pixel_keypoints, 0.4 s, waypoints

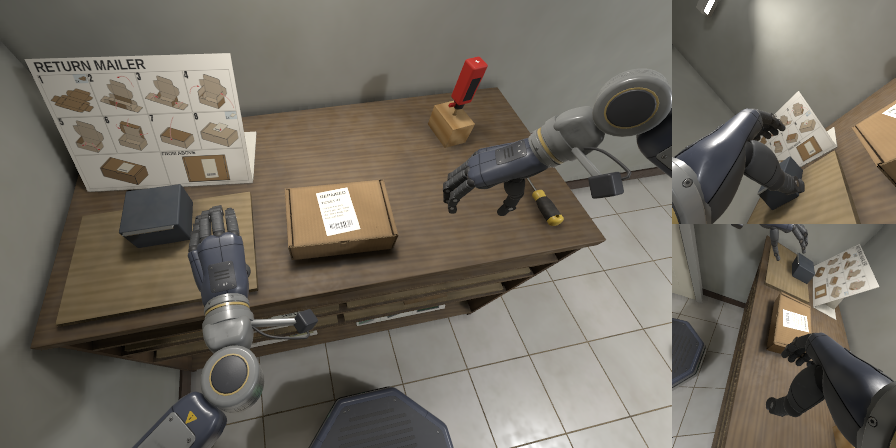R 254 -29 542, 9 56 82, -98 -11 19, 68, tips 15 5 124, 21 88 125, 4 89 125, -12 89 122, -28 91 109. L -182 28 532, -29 -25 92, 11 95 29, 83, tips 15 2 125, 21 -95 126, 4 -96 125, -12 -96 121, -27 -96 107. Base. Camera 1473, 2 -50 -87

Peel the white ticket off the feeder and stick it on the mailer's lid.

done
